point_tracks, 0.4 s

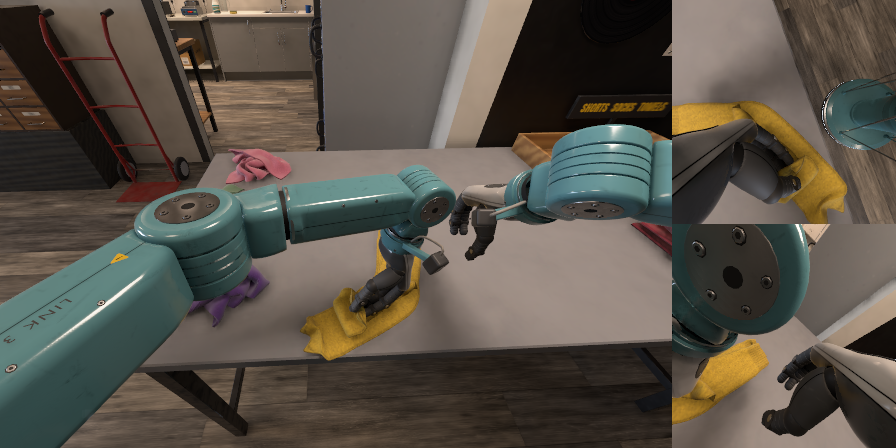R 220 28 449, 0 73 68, -1 -68 73, 42, tips 15 18 124, 21 76 125, 4 75 126. L 45 146 461, -70 69 15, -54 -39 -74, 17, tips 15 -31 124, 21 -64 126, 4 -64 125. Base. Head 0 43. Camera 1278, 0 -73 -68
0: (492.2, 179.9, 0.368)
1: (470.7, 253.0, 0.426)
2: (457.1, 226.5, 0.472)
3: (0.015, 0.018, 0.124)
4: (0.021, 0.076, 0.125)
5: (0.004, 0.075, 0.126)
10: (411.6, 260.3, 0.442)
11: (355.2, 304.4, 0.447)
12: (365.3, 307.7, 0.475)
13: (0.015, -0.031, 0.124)
14: (0.021, -0.064, 0.126)
15: (0.004, -0.064, 0.125)
base: (0.000, 0.000, 0.000)
head: (0.000, 0.749)

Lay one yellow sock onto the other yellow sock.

0: (492.2, 179.9, 0.368)
1: (470.7, 253.0, 0.426)
2: (457.1, 226.6, 0.472)
10: (412.3, 259.0, 0.441)
11: (355.5, 303.4, 0.445)
12: (366.8, 306.9, 0.475)
13: (0.015, -0.027, 0.124)
14: (0.021, -0.066, 0.126)
15: (0.004, -0.066, 0.125)
